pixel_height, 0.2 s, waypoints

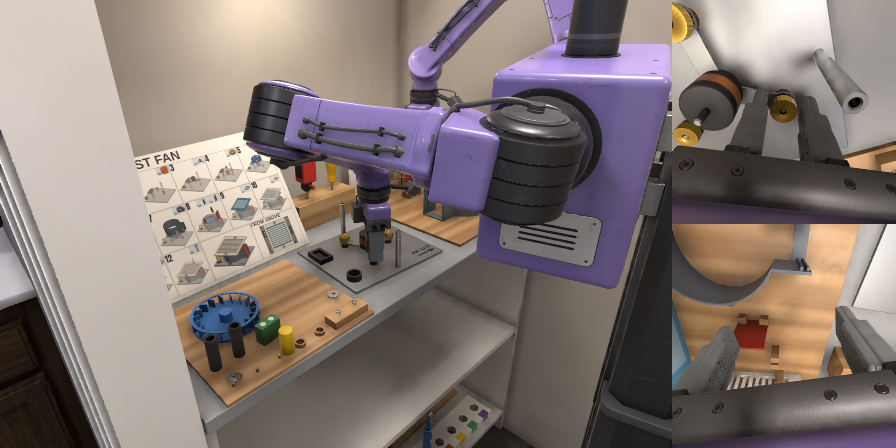R 207 350 1136, 0 100 0, -55 0 -84, 94. L 59 482 849, 0 100 0, 15 0 -99, 32. Base. Camera 522, -2 44 90, 100 5 0

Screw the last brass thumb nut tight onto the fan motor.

R421149172 L373250040500496500500 B500500500
